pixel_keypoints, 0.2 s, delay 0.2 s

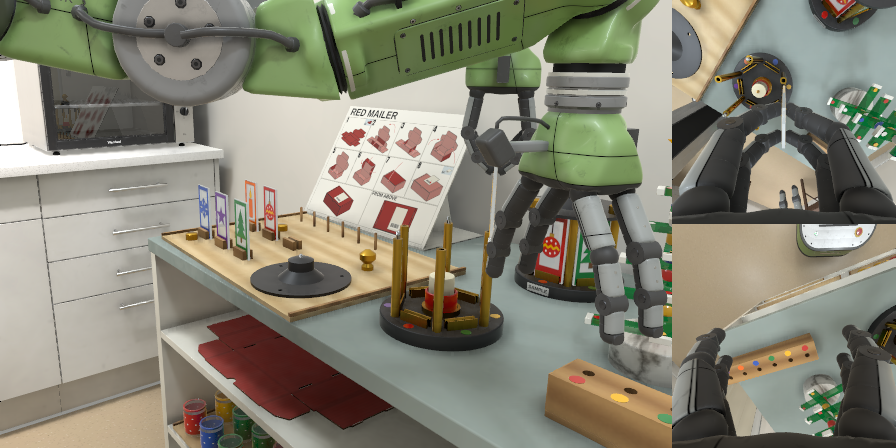R 193 55 501, -1 97 25, -33 -24 91, 126, tips 18 -74 147, 18 74 147, -18 74 147, -18 -74 147. L 212 -82 780, 0 97 26, 97 7 -24, 0, tips 18 7 146, 18 -8 146, -18 -7 146, -18 7 146. Base. Camera 353, 1 -97 -25

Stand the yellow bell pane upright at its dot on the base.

R741384500792645500673556500 L660356524661488524646488523t500487493i500519490m500519490r500481490 B500500500
